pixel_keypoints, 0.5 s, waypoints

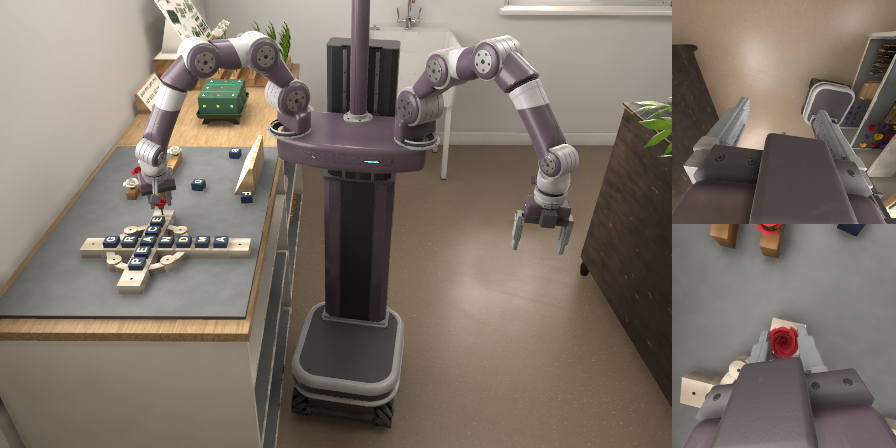R -517 -66 1645, -15 55 82, 92 -21 32, 37. L 481 50 1333, 0 84 55, -98 -10 15, 94. Base. Camera 932, 0 -84 -55

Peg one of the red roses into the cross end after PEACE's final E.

R320429502317469502333464501 L710466500675526500724534500 B500500500
